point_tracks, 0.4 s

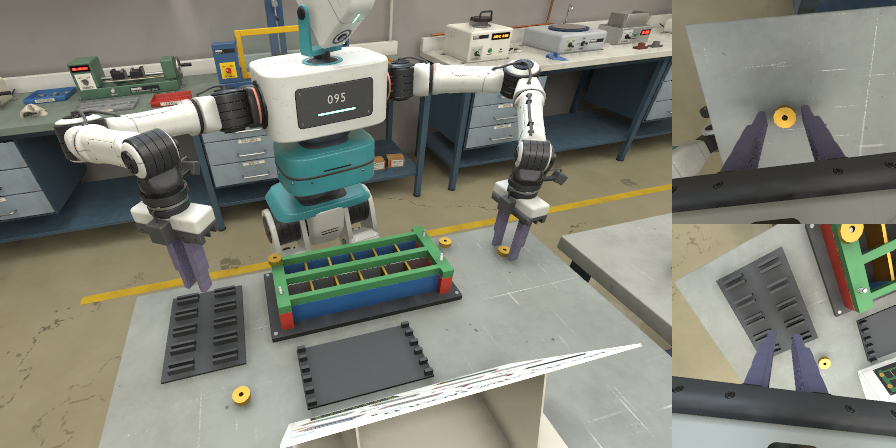R -259 108 692, 5 81 58, 95 15 -29, 23. L 431 61 945, 4 81 59, 31 55 -77, 50. Base. Camera 1464, -4 -81 -59
0: (177.6, 228.9, 0.622)
1: (186.7, 278.3, 0.698)
2: (206.1, 282.9, 0.686)
10: (515.8, 208.0, 0.874)
11: (513.5, 255.6, 0.917)
12: (495.2, 239.0, 0.972)
base: (0.000, 0.000, 0.000)

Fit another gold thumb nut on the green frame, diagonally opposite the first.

10: (515.1, 210.0, 0.876)
11: (507.5, 252.5, 0.935)
12: (499.7, 245.3, 0.959)
